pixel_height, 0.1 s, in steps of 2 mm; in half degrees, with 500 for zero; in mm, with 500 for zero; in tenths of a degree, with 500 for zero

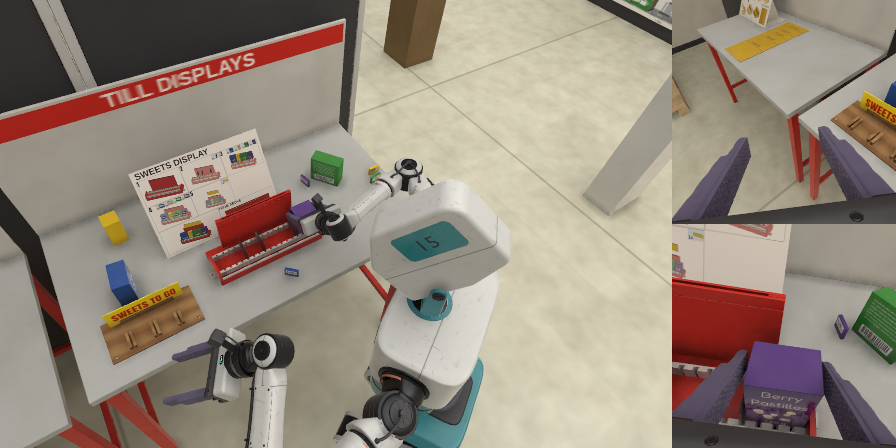R -56 1144 941, -44 57 69, 84 0 54, 83. L -287 950 319, -82 57 -1, -2 -1 100, 79. Base. Camera 2108, 4 79 61, 100 -5 0

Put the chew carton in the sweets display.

R301210484 L174377579499497499500
